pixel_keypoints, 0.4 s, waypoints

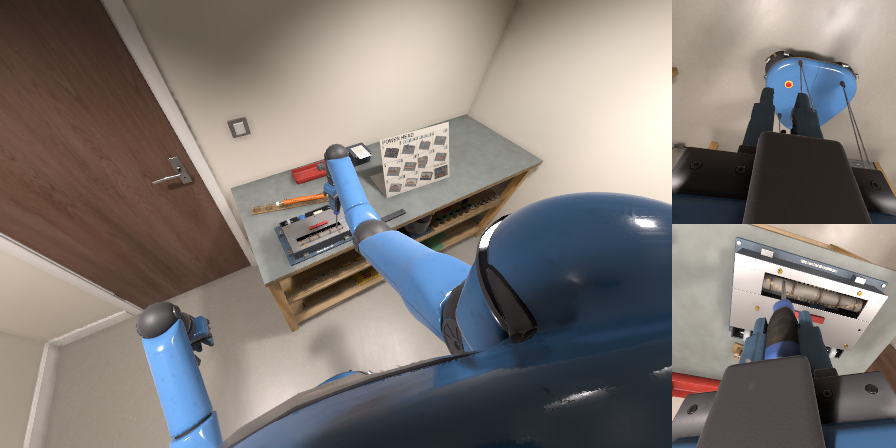R 3 -77 943, 0 62 79, -60 63 -49, 30. L -378 342 696, 0 61 79, 89 -36 28, 22. Base. Head -27 52. Camera 1763, 0 -62 -79

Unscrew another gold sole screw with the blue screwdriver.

R498437506500470496496473516 L348660500376671500361681500 B500500500
